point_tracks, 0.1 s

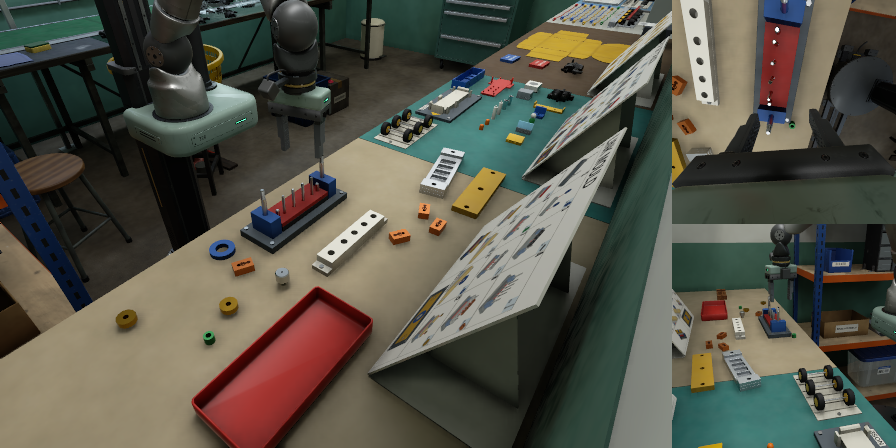R -69 -154 800, 0 78 62, -91 -26 32, 66. Camera 516, 0 -78 -63
0: (297.4, 87.1, 0.726)
1: (320.0, 150.6, 0.787)
2: (282.4, 142.4, 0.814)

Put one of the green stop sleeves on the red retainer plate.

0: (306.9, 80.4, 0.765)
1: (321.2, 139.3, 0.834)
2: (297.5, 135.5, 0.847)
